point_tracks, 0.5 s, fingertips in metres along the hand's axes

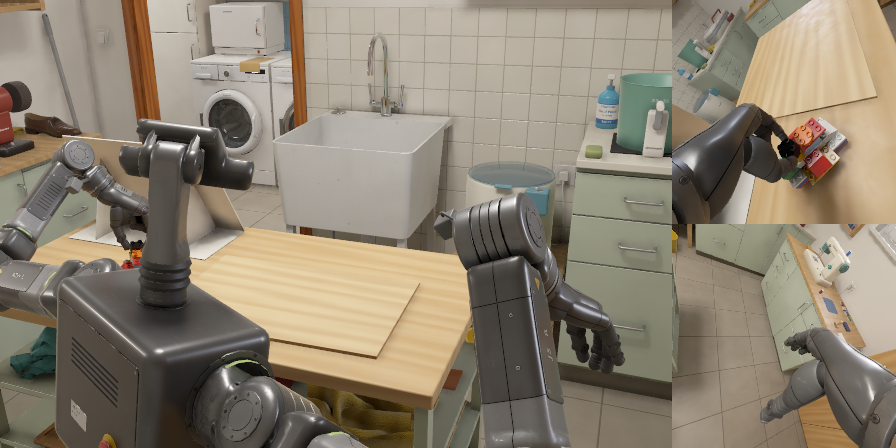R 245 166 804, 3 93 37, 87 -20 45, 96, tips 15 -12 123, 21 106 124, 4 106 125, -13 107 122, -28 104 102. L -435 42 1541, 4 93 38, -99 8 -9, 15, tips 16 -26 124, 15 -67 125, 7 -45 63, -10 -43 56, -22 -42 51. Base. Camera 687, -3 -93 -36
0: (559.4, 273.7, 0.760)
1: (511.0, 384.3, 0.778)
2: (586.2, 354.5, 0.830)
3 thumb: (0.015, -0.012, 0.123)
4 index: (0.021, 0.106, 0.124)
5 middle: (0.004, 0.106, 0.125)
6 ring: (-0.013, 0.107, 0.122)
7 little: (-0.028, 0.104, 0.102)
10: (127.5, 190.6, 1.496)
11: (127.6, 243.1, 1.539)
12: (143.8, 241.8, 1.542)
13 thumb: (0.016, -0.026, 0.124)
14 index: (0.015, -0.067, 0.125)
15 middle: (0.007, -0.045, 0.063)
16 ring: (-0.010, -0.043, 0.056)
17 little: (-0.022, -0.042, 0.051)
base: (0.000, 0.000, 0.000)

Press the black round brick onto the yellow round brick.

0: (559.5, 273.7, 0.760)
1: (511.0, 384.2, 0.778)
2: (586.1, 354.6, 0.830)
10: (127.9, 194.0, 1.499)
11: (131.9, 246.0, 1.543)
12: (141.3, 245.2, 1.545)
13 thumb: (0.017, -0.048, 0.117)
14 index: (0.018, -0.047, 0.118)
15 middle: (0.007, -0.045, 0.062)
